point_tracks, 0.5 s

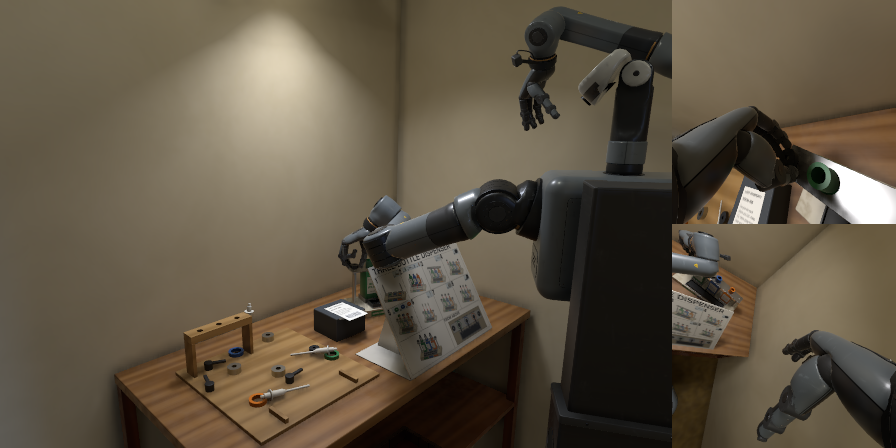R 540 -273 1221, 36 93 3, -11 1 99, 96, tips 17 -13 122, 29 106 123, 6 107 125, -18 107 121. L 62 132 1570, 0 98 22, 97 6 -23, 24, tips 16 -25 124, 25 -67 125, 6 -64 125, -13 -40 66. Base. Camera 653, -1 -97 -23
0: (524.8, 75.6, 1.217)
1: (553.6, 113.3, 1.163)
2: (529.2, 123.6, 1.278)
3: (0.017, -0.013, 0.122)
4: (0.029, 0.106, 0.123)
5: (0.006, 0.107, 0.125)
6: (-0.018, 0.107, 0.121)
10: (353.8, 227.5, 1.543)
11: (359.8, 262.7, 1.565)
12: (346.9, 261.7, 1.575)
13: (0.016, -0.025, 0.124)
14: (0.025, -0.067, 0.125)
15: (0.006, -0.064, 0.125)
16: (-0.013, -0.040, 0.066)
base: (0.000, 0.000, 0.000)

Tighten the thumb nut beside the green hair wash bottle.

0: (525.0, 75.6, 1.217)
1: (553.7, 113.3, 1.163)
2: (529.3, 123.6, 1.278)
4: (0.029, 0.106, 0.124)
10: (353.5, 227.8, 1.544)
11: (356.2, 263.2, 1.562)
12: (350.2, 261.6, 1.579)
13: (0.018, -0.041, 0.120)
14: (0.024, -0.060, 0.123)
15: (0.006, -0.059, 0.122)
16: (-0.013, -0.040, 0.061)
